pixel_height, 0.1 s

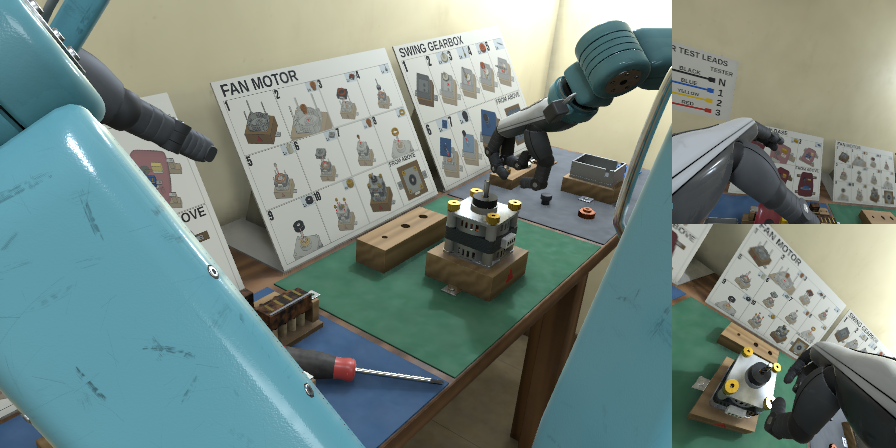R 262 338 839, 0 100 0, -52 0 86, 14, tips 17 27 106, 17 67 108, 6 43 74. L -130 112 371, 33 50 80, 89 13 -44, 96, tips 15 12 123, 21 -106 124, 4 -106 125. Base. Camera 484, 1 43 90, 100 -2 0

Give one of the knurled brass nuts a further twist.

R507177157500454500499t500500500i500500500m500500500 L115118372 B500500500
